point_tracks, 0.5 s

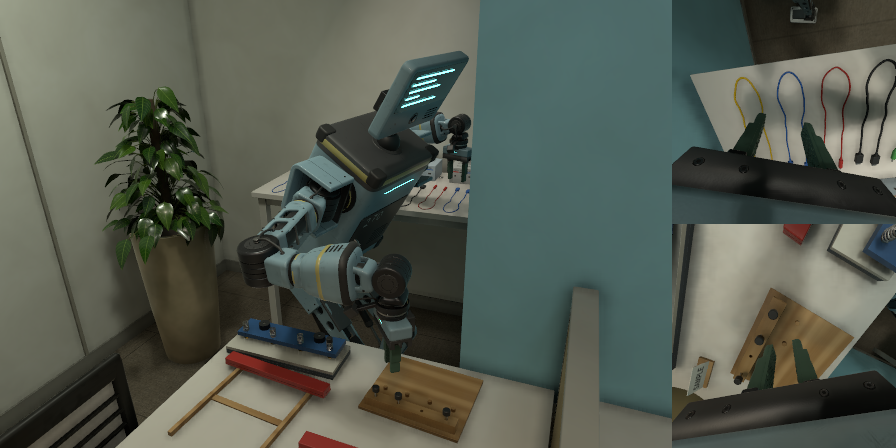R 120 294 1091, 4 92 39, -23 -37 90, 25. L 473 -183 1997, 5 92 39, -69 -25 68, 50. Base. Camera 1547, -5 -92 -38
0: (391.1, 312.7, 1.044)
1: (394.6, 367.0, 1.071)
2: (387.7, 354.2, 1.111)
10: (457.5, 146.2, 1.950)
11: (448.4, 174.5, 2.021)
12: (463.7, 177.9, 1.974)
base: (0.000, 0.000, 0.000)

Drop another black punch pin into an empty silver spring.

0: (439.9, 333.6, 0.970)
1: (442.6, 391.7, 0.996)
2: (433.3, 377.2, 1.036)
10: (457.4, 146.2, 1.951)
11: (448.4, 174.5, 2.021)
12: (463.7, 178.0, 1.974)
